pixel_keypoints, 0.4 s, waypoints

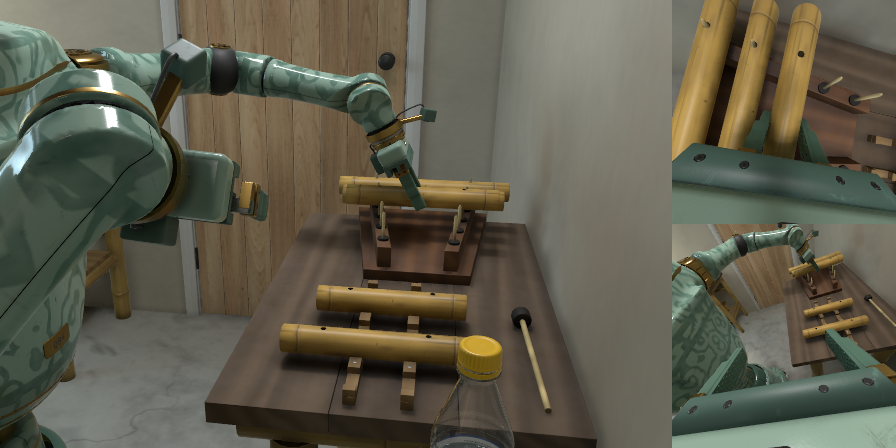R -127 -21 588, 6 10 99, 99 12 -7, 110. L 155 -46 1240, 47 85 24, -15 34 -93, 37. Base. Camera 1287, 0 -94 -35

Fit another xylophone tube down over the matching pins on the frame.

R309429499 L552392506580482509581470502 B500500500
